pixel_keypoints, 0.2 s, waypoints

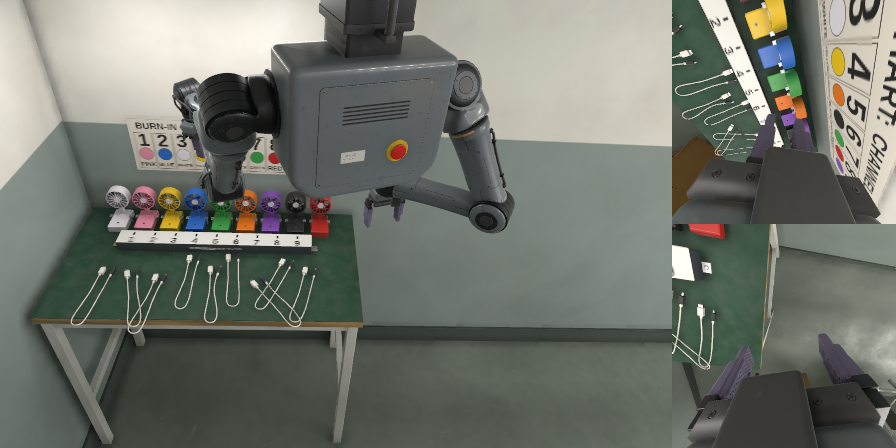R 147 -15 1493, -7 77 63, 93 -18 32, 94. L -425 -236 1519, 3 72 70, 41 -64 65, 26. Base. Camera 1133, 7 -77 -63

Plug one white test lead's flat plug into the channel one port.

R550445500 L344345492358386494350399493 B500500500
